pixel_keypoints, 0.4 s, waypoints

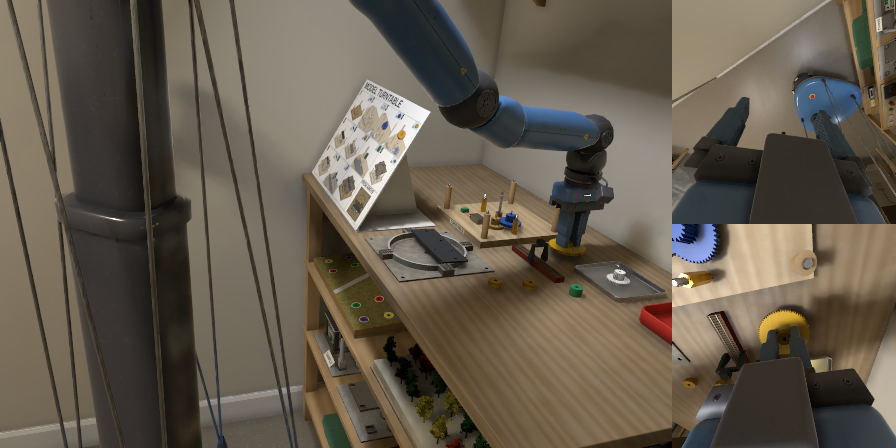R 481 33 1179, -4 92 39, 96 -7 27, 19. L -493 -171 1360, -4 92 39, 91 19 -36, 94. Base. Camera 1367, 4 -92 -39

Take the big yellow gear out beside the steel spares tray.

R740451505718533503738530507 L289317500 B500500500
